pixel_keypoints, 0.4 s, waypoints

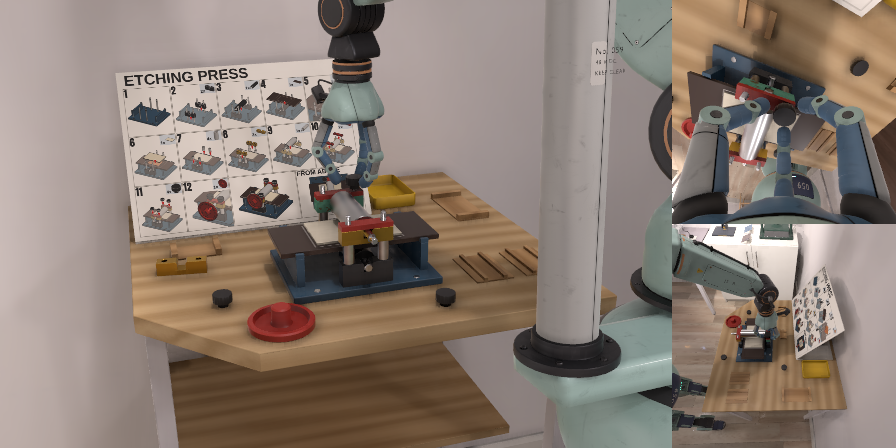R 28 -77 1166, 2 93 36, 99 -6 10, 38, tips 0 -27 146, 24 13 147, -23 13 146. Base. Camera 482, -2 -93 -36

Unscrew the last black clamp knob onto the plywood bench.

R515316501504425515530432487t500506500i495497500m505497500 B500500500
